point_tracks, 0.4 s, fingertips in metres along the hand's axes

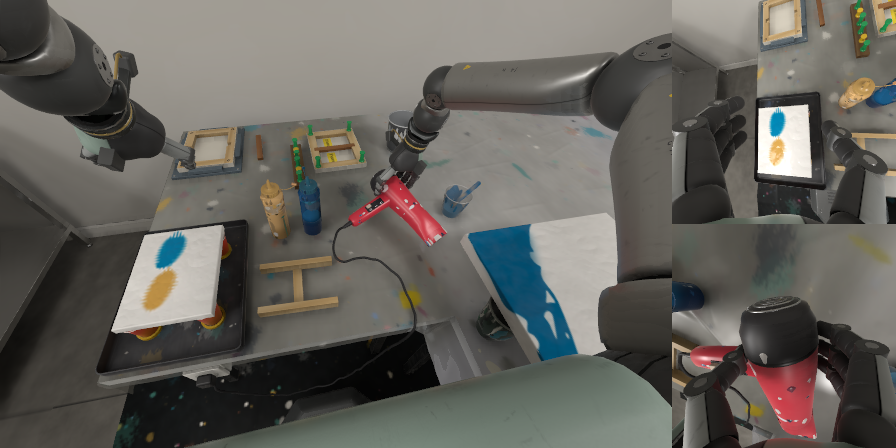R 159 -109 765, -23 58 78, 82 -32 48, 71, tips 0 -47 145, 23 41 146, 0 42 147, -23 42 147. L -306 -113 436, -31 8 95, 95 13 30, 89, tips 0 54 145, 23 -52 147, 0 -52 147, -23 -53 147. Base. Camera 647, 0 -63 -78
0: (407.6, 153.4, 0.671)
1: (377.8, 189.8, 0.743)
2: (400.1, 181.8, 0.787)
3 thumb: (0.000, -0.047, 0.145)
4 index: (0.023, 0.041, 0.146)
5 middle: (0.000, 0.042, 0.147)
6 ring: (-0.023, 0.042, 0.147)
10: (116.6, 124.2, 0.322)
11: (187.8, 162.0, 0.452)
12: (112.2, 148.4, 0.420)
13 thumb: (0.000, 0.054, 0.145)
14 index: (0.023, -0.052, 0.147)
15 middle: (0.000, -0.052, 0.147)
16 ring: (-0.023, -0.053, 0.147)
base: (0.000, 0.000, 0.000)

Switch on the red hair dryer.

0: (404.3, 149.3, 0.589)
1: (366.6, 186.2, 0.656)
2: (384.0, 178.2, 0.704)
3 thumb: (0.000, -0.013, 0.138)
4 index: (0.023, 0.022, 0.144)
5 middle: (0.000, 0.023, 0.144)
6 ring: (-0.023, 0.025, 0.145)
10: (116.9, 124.1, 0.322)
11: (188.4, 162.1, 0.452)
12: (112.0, 148.3, 0.419)
13 thumb: (0.000, 0.055, 0.145)
14 index: (0.023, -0.053, 0.147)
15 middle: (0.000, -0.053, 0.147)
